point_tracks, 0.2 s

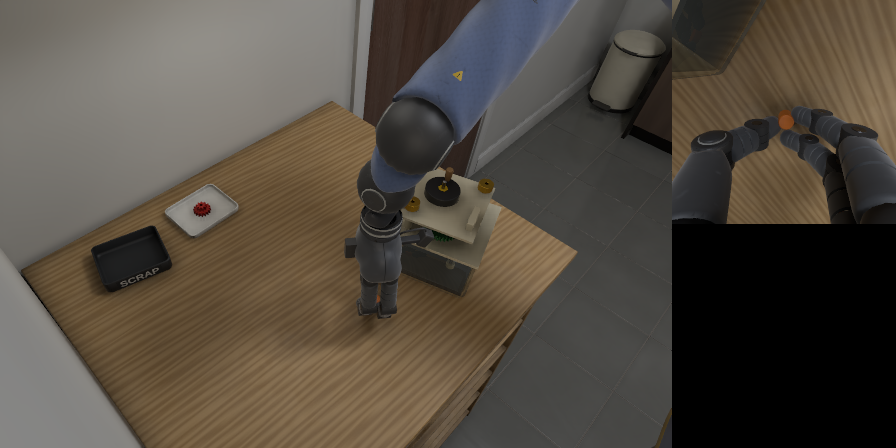R 59 125 854, -3 67 74, 13 74 -66, 4, tips 0 -15 177, 15 17 179, -15 6 176. Base. Camera 754, 3 -67 -74
0: (375.6, 251.8, 0.765)
1: (368.1, 290.0, 0.862)
2: (370.7, 301.9, 0.846)
3: (0.000, -0.015, 0.177)
4: (0.015, 0.017, 0.179)
5: (-0.015, 0.006, 0.176)
base: (0.000, 0.000, 0.000)

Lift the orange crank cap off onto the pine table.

0: (375.5, 256.2, 0.775)
1: (368.1, 294.8, 0.870)
2: (370.2, 304.5, 0.857)
3: (0.000, -0.011, 0.175)
4: (0.015, 0.007, 0.176)
